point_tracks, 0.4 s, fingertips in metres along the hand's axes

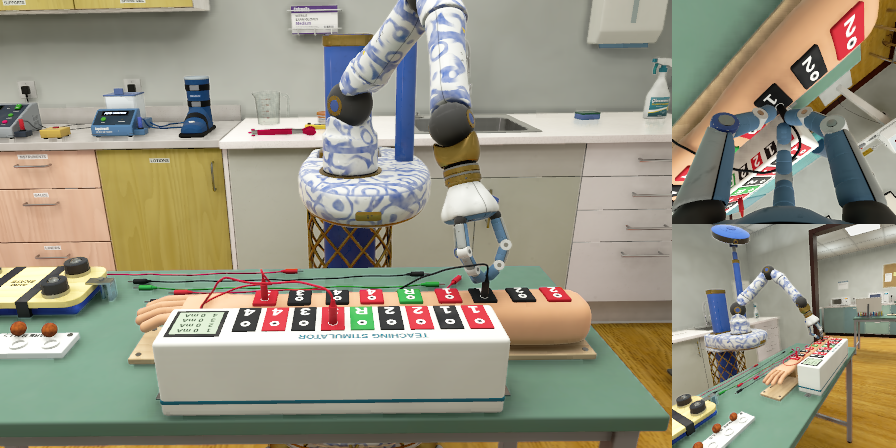R 238 81 843, 18 98 -9, 30 -15 -94, 10, tips 0 -19 147, 8 5 144, -10 6 144. Base. Camera 1297, -2 -94 -34
0: (466.6, 200.8, 0.855)
1: (476.4, 273.4, 0.858)
2: (487.1, 272.4, 0.829)
3 thumb: (0.000, -0.019, 0.147)
4 index: (0.008, 0.005, 0.144)
5 middle: (-0.010, 0.006, 0.144)
base: (0.000, 0.000, 0.000)

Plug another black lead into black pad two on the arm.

0: (467.4, 199.4, 0.853)
1: (474.6, 272.3, 0.864)
2: (490.6, 270.9, 0.821)
3 thumb: (0.000, -0.020, 0.147)
4 index: (0.019, 0.011, 0.147)
5 middle: (-0.018, 0.010, 0.147)
